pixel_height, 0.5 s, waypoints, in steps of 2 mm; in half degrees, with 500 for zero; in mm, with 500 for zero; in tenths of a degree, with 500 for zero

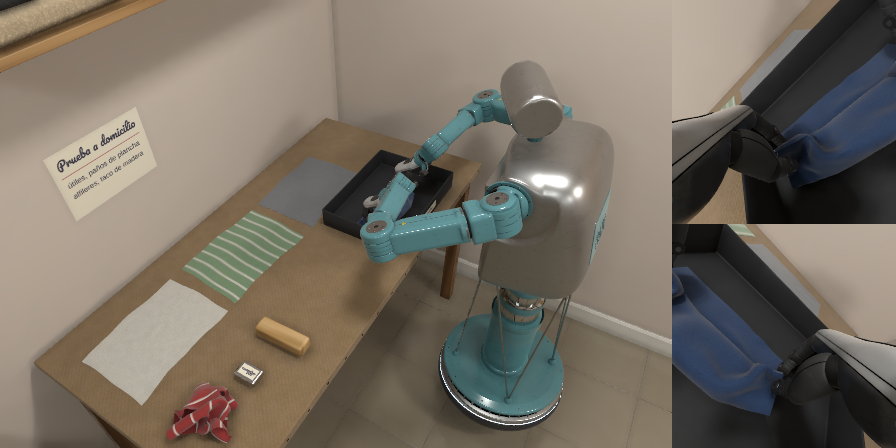R 189 1160 1439, 4 100 -3, -84 5 55, 0, tips 15 43 124, 21 56 126, 4 52 124. L 74 1161 1262, 4 100 -3, 84 -5 -55, 0, tips 16 -40 124, 21 -55 125, 4 -54 125. Base. Camera 2006, -4 68 74, 100 6 0

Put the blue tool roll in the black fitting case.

R401188418495500492500t500500500i500497499m500503501 L373222418495500492500t500498499i500502499m500499499 B500500500
